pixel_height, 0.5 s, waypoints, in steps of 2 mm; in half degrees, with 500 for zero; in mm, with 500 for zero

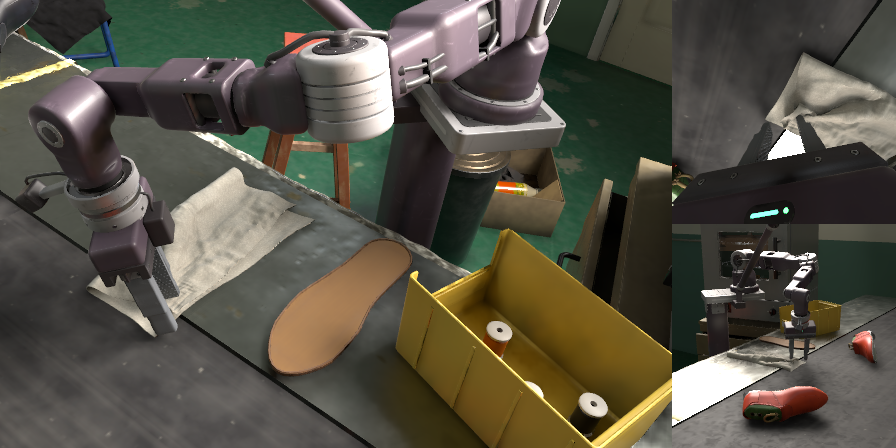R -131 582 526, 28 96 3, -13 0 99, 43. Camera 1380, 7 64 77, 99 -11 0

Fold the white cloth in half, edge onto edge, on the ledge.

R154279420500497500500
